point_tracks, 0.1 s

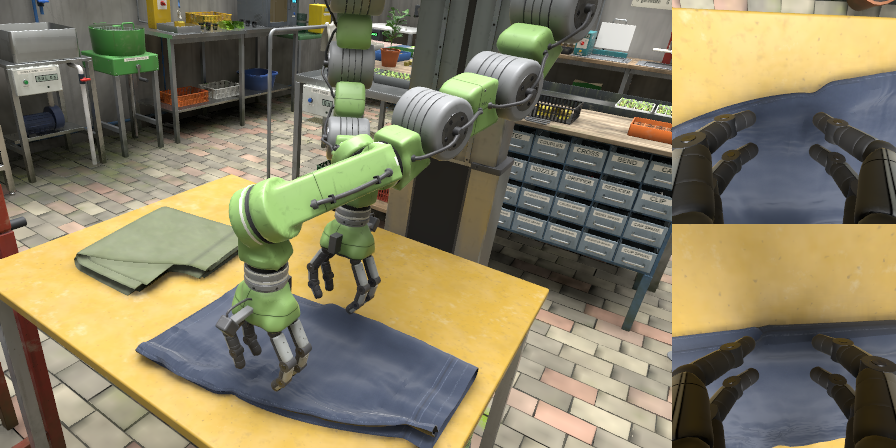R 7 130 924, -13 91 38, 82 31 -48, 54, tips 18 -35 147, 18 35 147, -18 35 147, -18 -35 147. L -104 209 753, -7 89 46, -83 -30 46, 54, tips 18 35 146, 18 -35 146, -18 -34 147, -18 35 147. Base. Camera 593, 7 -89 -45
0: (348.1, 234.7, 0.879)
1: (322.7, 286.5, 0.942)
2: (355.9, 301.9, 0.907)
3: (0.018, -0.035, 0.147)
4: (0.018, 0.035, 0.147)
5: (-0.018, 0.035, 0.147)
6: (-0.018, -0.035, 0.147)
10: (265.4, 297.2, 0.698)
11: (246.5, 352.6, 0.771)
12: (284.6, 374.0, 0.736)
13: (0.018, 0.035, 0.146)
14: (0.018, -0.035, 0.146)
15: (-0.018, -0.034, 0.147)
16: (-0.018, 0.035, 0.147)
base: (0.000, 0.000, 0.000)

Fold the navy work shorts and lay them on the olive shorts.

0: (348.3, 234.3, 0.882)
1: (322.1, 286.5, 0.943)
2: (355.3, 301.9, 0.908)
10: (265.4, 297.1, 0.698)
11: (246.5, 352.5, 0.771)
12: (284.7, 373.9, 0.736)
14: (0.018, -0.035, 0.147)
15: (-0.018, -0.035, 0.147)
